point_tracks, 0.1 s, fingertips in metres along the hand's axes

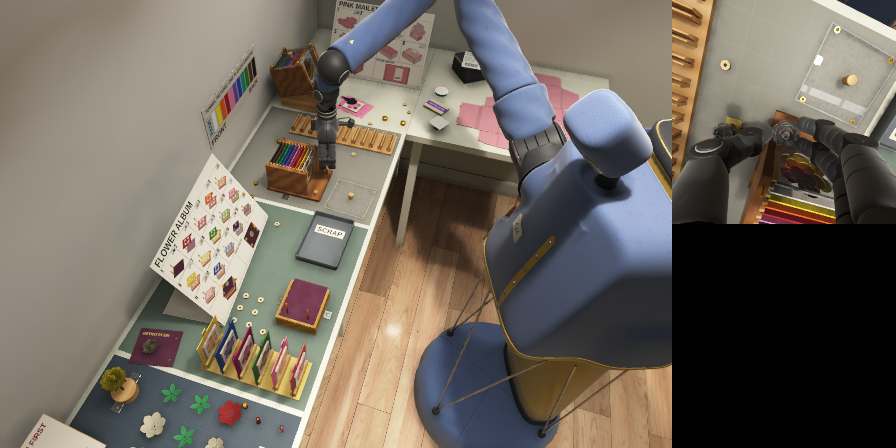R -27 -216 1604, 0 64 77, -1 77 -64, 29, tips 0 -26 177, 15 26 178, -15 25 178. Base. Camera 1204, 1 -62 -78
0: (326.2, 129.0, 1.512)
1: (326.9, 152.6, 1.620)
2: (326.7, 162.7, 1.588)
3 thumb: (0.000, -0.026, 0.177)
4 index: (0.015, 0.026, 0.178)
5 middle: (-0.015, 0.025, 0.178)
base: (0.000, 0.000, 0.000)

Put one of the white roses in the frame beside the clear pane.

0: (325.0, 129.6, 1.515)
1: (325.8, 154.7, 1.618)
2: (325.6, 161.7, 1.596)
3 thumb: (0.000, -0.023, 0.176)
4 index: (0.015, 0.023, 0.177)
5 middle: (-0.015, 0.023, 0.177)
